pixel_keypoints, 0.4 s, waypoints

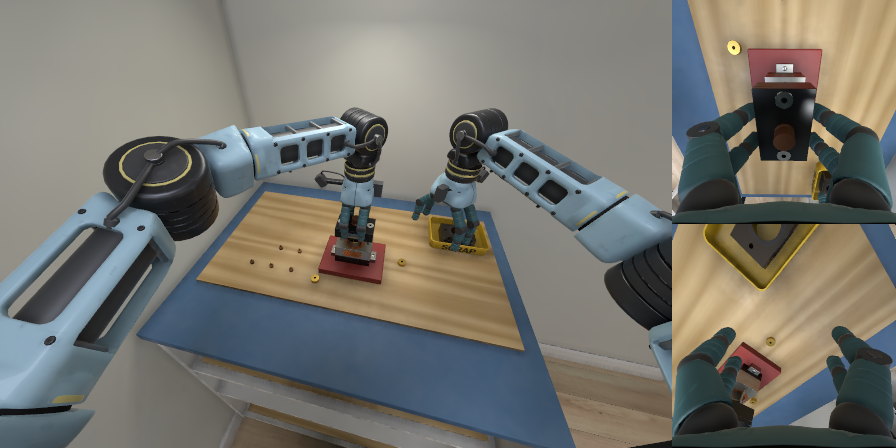R 240 7 568, -1 75 66, 51 57 -64, 100, tips 19 -58 131, 19 58 131, -19 58 131, -19 -58 131. L 46 3 577, 0 75 66, 23 -65 73, 50, tips 19 33 131, 19 -33 131, -19 -33 131, -19 33 131. Base. Camera 1385, 0 -74 -67

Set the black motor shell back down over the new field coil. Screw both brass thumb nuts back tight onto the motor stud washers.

R620436499584483496623526504t500500500m500500500r500499500 L522438505520492496516514514t500481496i500532489m500532489r500470491 B500500500
